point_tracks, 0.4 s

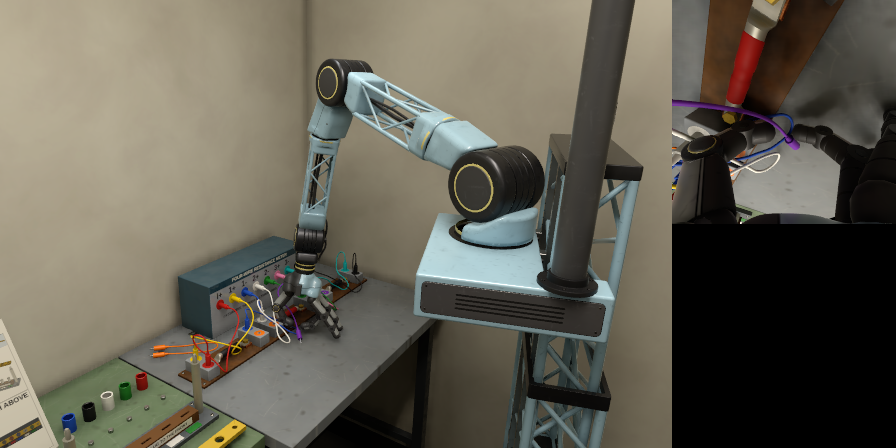R -118 310 1611, -14 97 20, 98 16 -11, 20, tips 0 -23 158, 30 125 157, 0 20 160, -30 124 157. Base. Camera 832, 1 -95 -32
0: (301.0, 288.2, 1.587)
1: (289.5, 324.6, 1.613)
2: (302.4, 327.0, 1.609)
3: (0.000, -0.023, 0.158)
4: (0.030, 0.125, 0.157)
5: (0.000, 0.020, 0.160)
6: (-0.030, 0.124, 0.157)
base: (0.000, 0.000, 0.000)

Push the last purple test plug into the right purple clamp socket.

0: (301.0, 288.2, 1.587)
1: (291.4, 325.0, 1.613)
2: (300.5, 326.7, 1.610)
3: (0.000, -0.017, 0.158)
4: (0.030, 0.124, 0.157)
5: (0.000, 0.013, 0.160)
6: (-0.030, 0.125, 0.157)
